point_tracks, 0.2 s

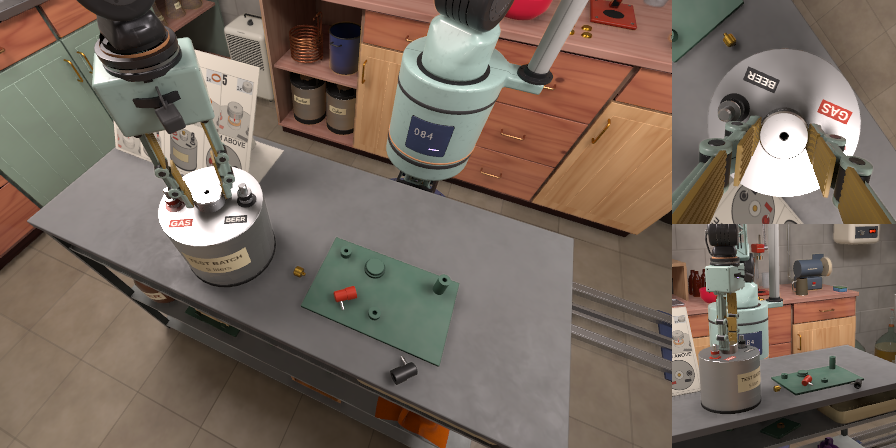R -238 -65 601, -1 57 82, -93 29 -22, 56. Camera 671, 1 -57 -82
0: (179.5, 135.2, 0.503)
1: (225.1, 181.9, 0.609)
2: (182.4, 192.9, 0.593)

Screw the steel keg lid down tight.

0: (179.8, 135.7, 0.504)
1: (224.0, 187.5, 0.603)
2: (184.4, 187.9, 0.601)
